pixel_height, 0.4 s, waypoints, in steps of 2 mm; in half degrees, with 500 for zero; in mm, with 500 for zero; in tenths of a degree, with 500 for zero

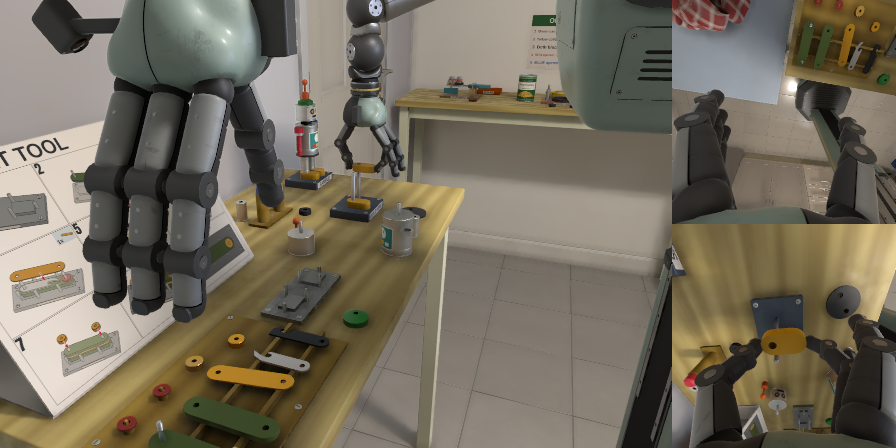R 56 311 1063, 0 100 0, 92 1 -39, 46, tips 0 -33 145, 23 78 145, 0 31 146, -23 78 145. L -73 122 288, 0 100 0, 30 0 96, 126, tips 0 76 145, 23 -74 147, 0 -74 147, -23 -74 147. Base. Camera 1269, -1 39 92, 100 1 0

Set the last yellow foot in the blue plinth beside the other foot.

R363170471500500500485t500511498i500500500m500484496r500500500 L220224574 B500500500
